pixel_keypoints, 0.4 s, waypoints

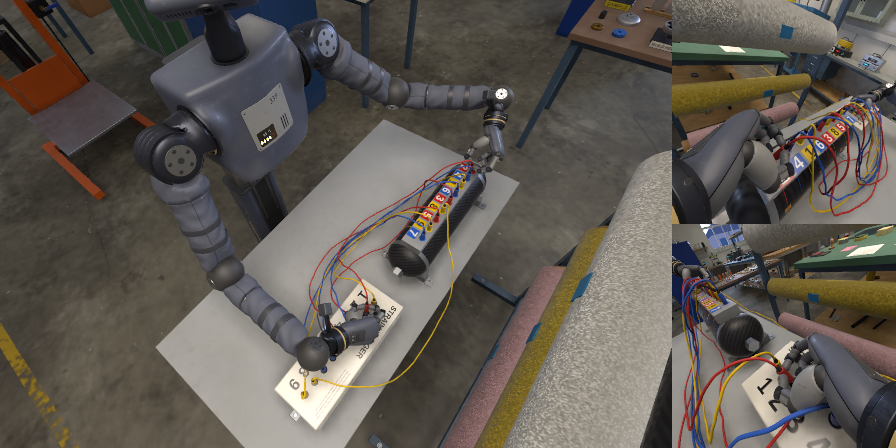R 85 220 904, 17 -33 93, 98 10 -14, 0, tips 18 35 106, 19 56 108, 7 45 62, -10 43 55, -22 42 51. L 399 -163 996, -64 67 37, -48 -73 49, 1, tips 18 -35 106, 19 -56 108, 7 -45 63, -11 -43 56, -22 -42 51. Base. Camera 978, -8 -52 -85

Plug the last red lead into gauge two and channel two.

R525670497528625494532625495t503521486i505480485m500500500r500501500l501499501 L668370506633413500636417504t502481489i505519486m500500500r500500500l500500500 B500500500
